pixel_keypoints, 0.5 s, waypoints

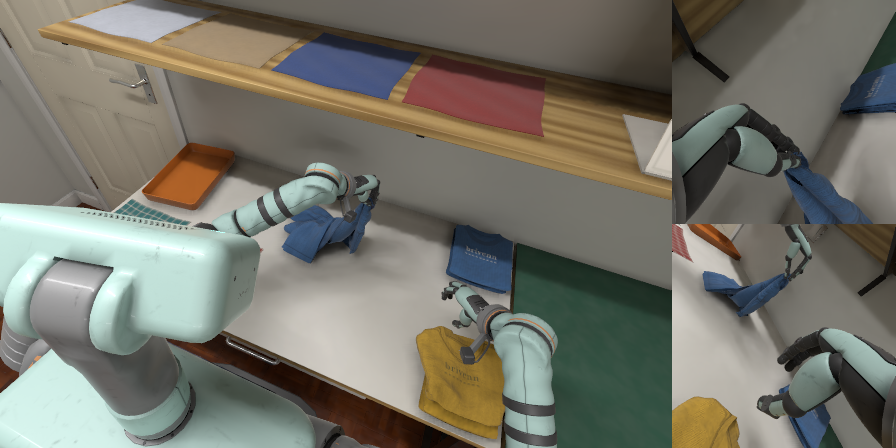R 249 184 736, -11 45 89, -20 -88 42, 44, tips 13 11 104, 18 68 106, 4 68 105. L 91 -59 872, 24 46 85, -73 66 -15, 0, tips 13 -32 105, 18 -42 105, 4 -41 105. Base. Camera 1641, 5 -67 -74

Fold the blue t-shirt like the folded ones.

R640603489619651489606602491t500499500i500500500m500500500 L514405440527450449532441447t506460474i496527483m501513492 B500500500
